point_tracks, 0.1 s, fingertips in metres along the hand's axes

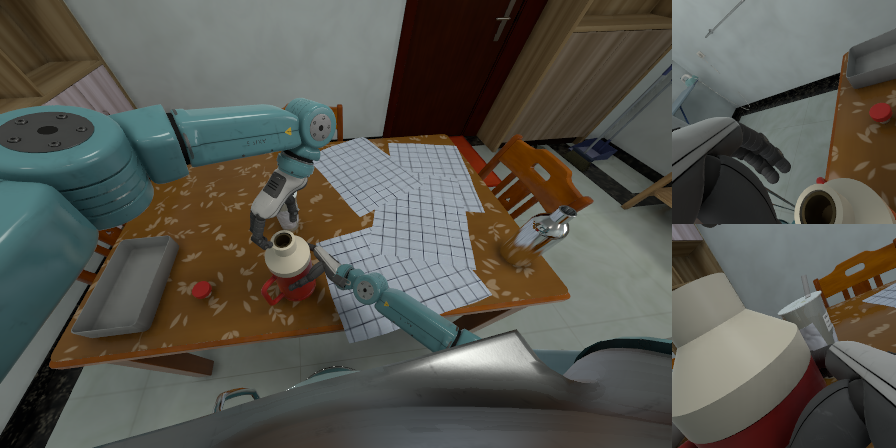R -118 118 615, -94 30 19, -13 -78 61, 96, tips 15 -10 123, 21 110 121, 4 109 125. L -121 10 479, 0 62 79, 63 -61 48, 63, tips 15 -8 125, 21 -86 125, 4 -85 125. Base. Head -13 52. Camera 679, 0 -61 -79
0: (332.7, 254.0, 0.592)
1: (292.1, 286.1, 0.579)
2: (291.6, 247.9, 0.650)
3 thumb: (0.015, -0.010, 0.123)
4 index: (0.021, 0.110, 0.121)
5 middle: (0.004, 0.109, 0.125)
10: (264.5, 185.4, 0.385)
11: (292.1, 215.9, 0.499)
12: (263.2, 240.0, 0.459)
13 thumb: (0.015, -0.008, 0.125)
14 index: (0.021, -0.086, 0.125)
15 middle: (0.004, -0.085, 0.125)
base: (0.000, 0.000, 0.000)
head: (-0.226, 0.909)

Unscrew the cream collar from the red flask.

0: (332.5, 253.9, 0.592)
1: (292.0, 284.8, 0.581)
2: (291.5, 248.9, 0.648)
3 thumb: (0.015, 0.024, 0.124)
4 index: (0.020, 0.073, 0.126)
5 middle: (0.004, 0.079, 0.126)
10: (265.5, 190.2, 0.394)
11: (292.5, 218.7, 0.508)
12: (265.0, 243.3, 0.468)
15 middle: (0.004, -0.086, 0.125)
